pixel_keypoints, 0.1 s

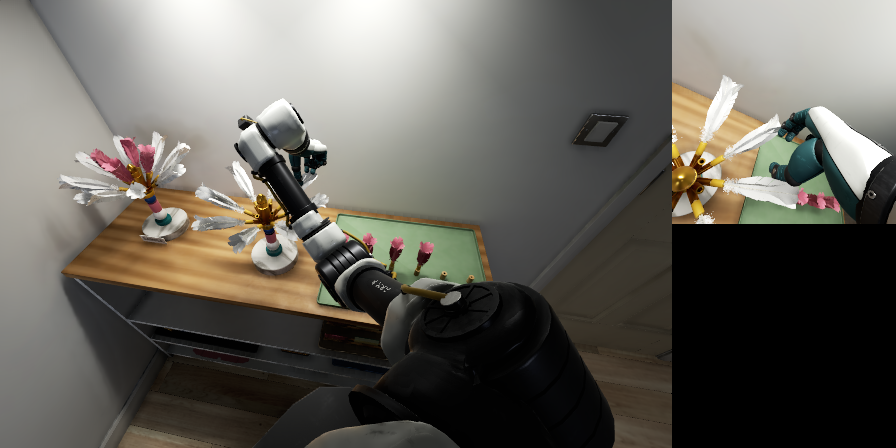R -82 -131 747, -1 69 72, 35 -67 65, 43, tips 15 18 124, 24 76 125, 6 76 125, -10 41 65, -21 39 59. Base. Head -46 46. Camera 1552, 0 -69 -72

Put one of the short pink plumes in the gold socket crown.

R485371530483442523489419531t500500500i500500500m500500500r500500499l500501500 B500500500
